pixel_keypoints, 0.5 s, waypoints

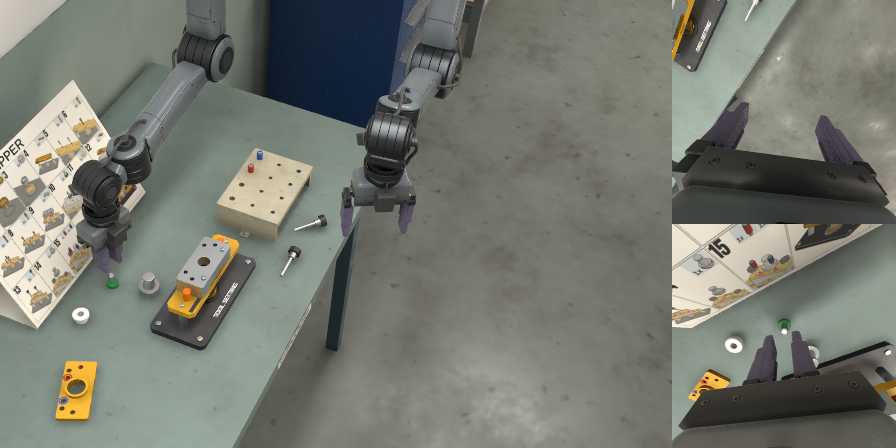R -448 71 1811, -8 69 72, 59 -55 60, 24. L 68 2 1638, -8 69 72, 99 -5 16, 94. Base. Camera 1461, 8 -69 -72

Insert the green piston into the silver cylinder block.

R269511517 L545427500 B500500500
